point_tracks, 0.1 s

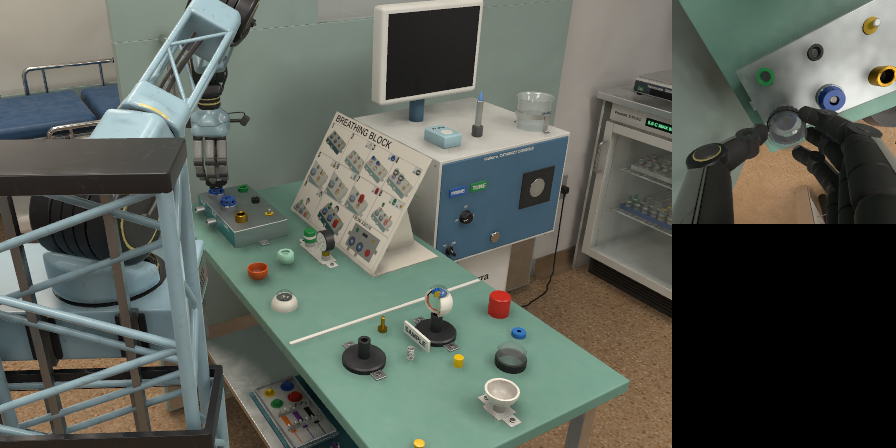R -330 -147 1780, -1 90 45, 5 45 -89, 47, tips 0 -33 176, 30 27 177, 0 38 179, -30 23 176. Base. Camera 790, 0 -89 -45
0: (210.0, 126.3, 1.727)
1: (214.9, 164.2, 1.810)
2: (212.0, 173.4, 1.750)
3: (0.000, -0.033, 0.176)
4: (0.030, 0.027, 0.177)
5: (0.000, 0.038, 0.179)
6: (-0.030, 0.023, 0.176)
base: (0.000, 0.000, 0.000)

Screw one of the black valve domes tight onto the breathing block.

0: (209.3, 129.8, 1.732)
1: (214.0, 168.2, 1.809)
2: (211.7, 175.6, 1.763)
3: (0.000, -0.018, 0.171)
4: (0.030, 0.022, 0.176)
5: (0.000, 0.019, 0.174)
